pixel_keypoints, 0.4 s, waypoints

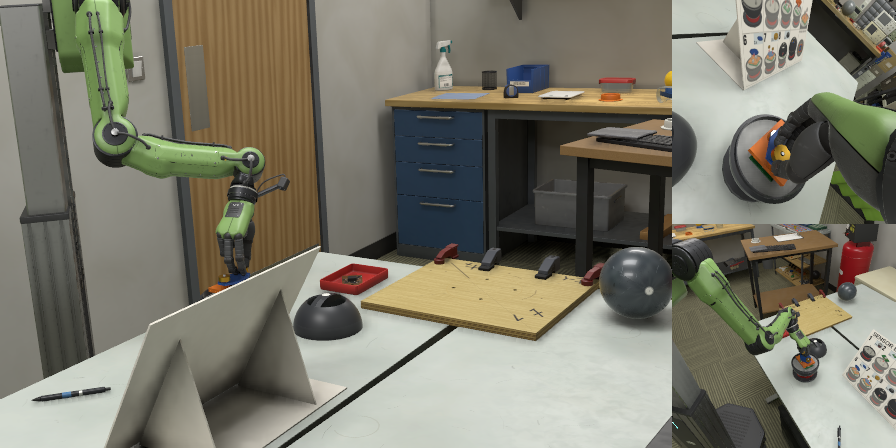R -199 91 1914, 5 96 28, -31 28 -91, 17, tips 15 30 124, 24 62 125, 7 62 125, -10 43 56. Base. Camera 1446, -5 -97 -25

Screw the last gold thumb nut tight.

R400479507409560495401563504t500499500i500500499m500500499r500499500 B500500500
